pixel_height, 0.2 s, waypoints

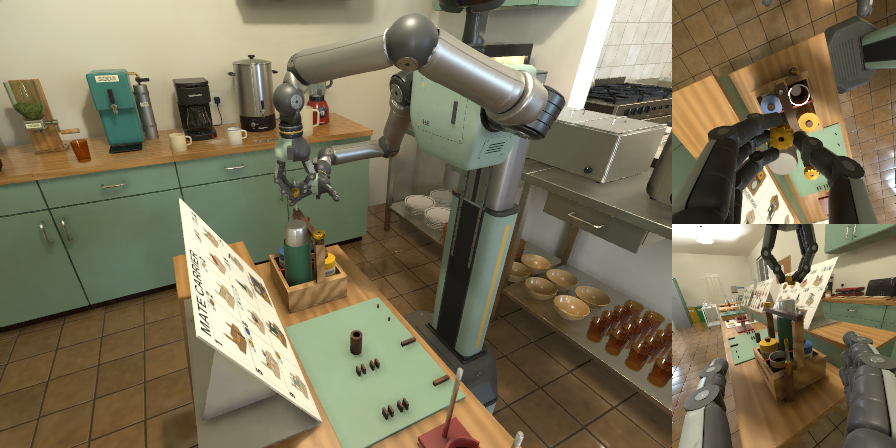R -74 494 1084, -7 3 -100, -100 1 8, 126, tips 0 -75 145, 23 74 147, 0 74 147, -23 74 147. L -110 387 904, 2 100 0, 100 -2 -1, 23, tips 0 18 145, 23 -12 145, 0 -22 148, -23 -11 145. Base. Camera 682, 0 48 88, 100 0 0

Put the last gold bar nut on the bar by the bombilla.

L294189277500480501485t500492498i500499500m500513496r500499500 B500500500
